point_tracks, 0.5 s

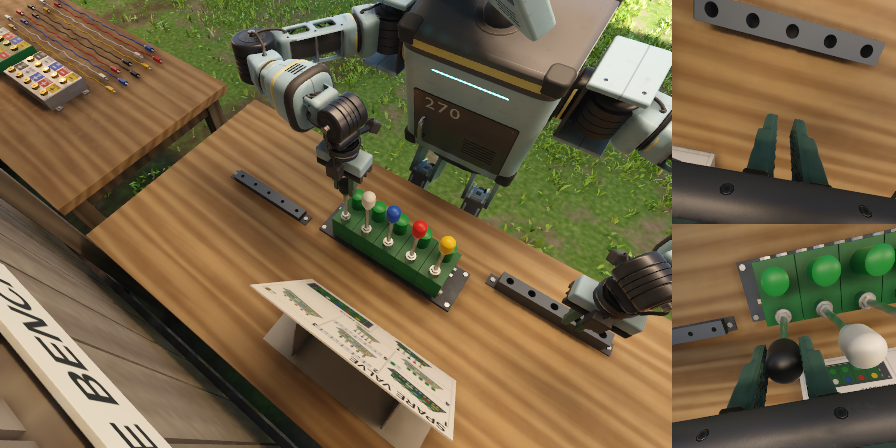R 21 -85 840, 5 52 85, 82 47 -33, 30. L 473 194 724, 2 52 85, 80 50 -33, 14. Base. Camera 904, -3 -52 -85
0: (342.7, 150.1, 0.738)
1: (335.5, 181.3, 0.849)
2: (353.3, 190.6, 0.832)
10: (611.1, 300.6, 0.622)
11: (582.2, 326.1, 0.719)
12: (564.7, 316.0, 0.730)
base: (0.000, 0.000, 0.000)

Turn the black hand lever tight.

0: (341.7, 150.3, 0.738)
1: (343.9, 183.0, 0.845)
2: (342.4, 190.0, 0.835)
10: (610.7, 300.7, 0.622)
11: (581.8, 326.2, 0.719)
12: (564.4, 316.1, 0.730)
